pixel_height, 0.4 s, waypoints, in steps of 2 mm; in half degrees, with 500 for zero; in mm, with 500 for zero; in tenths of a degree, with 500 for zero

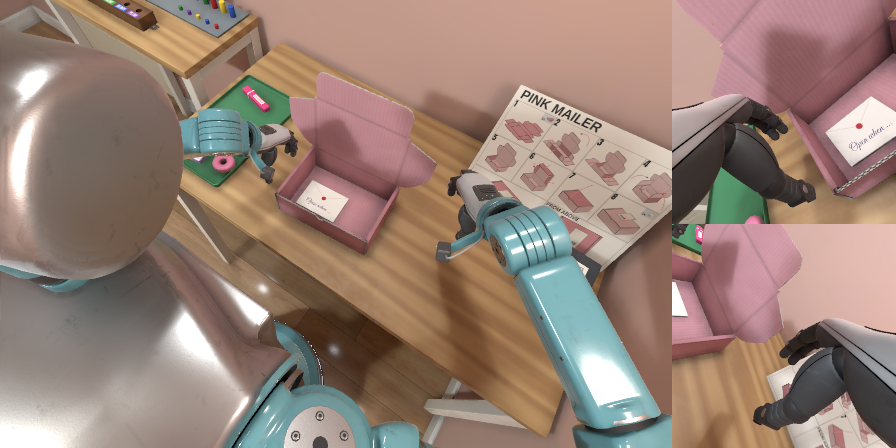R 232 534 296, 9 98 16, 0 -16 99, 71, tips 15 4 124, 21 89 125, 4 90 125. L -111 628 468, 1 100 1, -50 1 -87, 74, tips 15 -3 124, 21 -91 125, 4 -92 125. Base. Camera 1553, 2 89 45, 100 -2 0

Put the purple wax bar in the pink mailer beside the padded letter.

R457212510500500500501t500500500i500500500m500500500 L224141459500497501499t500499500i500500500m500502500 B500500500
